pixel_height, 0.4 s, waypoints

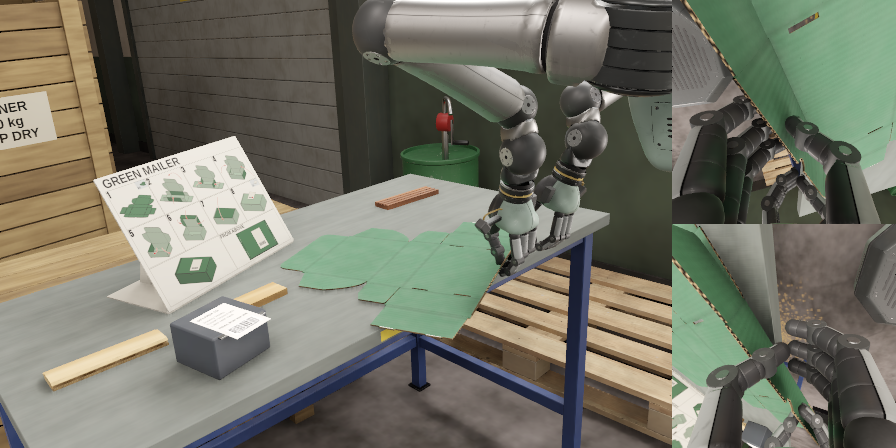R 375 489 1205, -37 92 14, 61 35 -71, 0, tips 0 -3 138, 23 11 143, 0 11 144, -23 10 143. L 287 481 1099, -6 96 26, -53 -25 81, 0, tips 0 10 144, 23 -18 145, 0 -6 148, -23 3 144. Base. Camera 541, -3 33 94, 100 8 0

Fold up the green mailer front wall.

R533241051500500500501t500494505i500501502m500500502r500501502 L504259060500501500501t500483491i500509497m500518491r500504498 B500500500
